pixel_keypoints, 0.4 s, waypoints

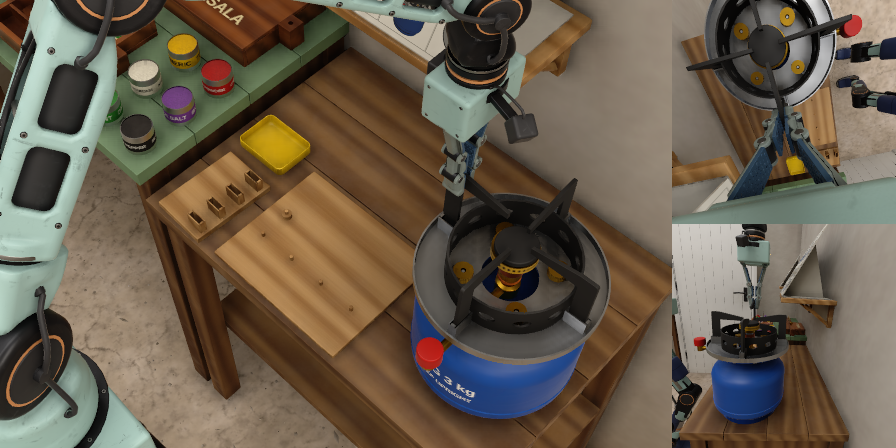R 144 -57 1110, 1 57 82, -70 60 -40, 4. Camera 1214, -2 -57 -82

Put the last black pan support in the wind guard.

R631330504626424502616438504
